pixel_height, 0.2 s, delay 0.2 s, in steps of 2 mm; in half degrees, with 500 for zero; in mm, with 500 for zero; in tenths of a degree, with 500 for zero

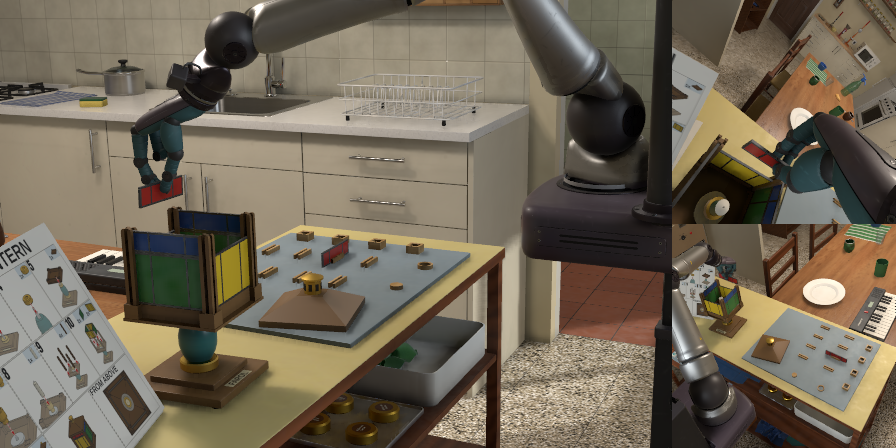R -260 310 1420, -4 100 3, -92 -5 38, 0, tips 15 40 124, 24 54 125, 6 53 125, -10 43 56, -22 42 51. Base. Camera 1460, -1 26 97, 100 3 0

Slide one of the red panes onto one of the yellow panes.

R148192571500500501500t502516493i498491496m499491495r500499500l500500500
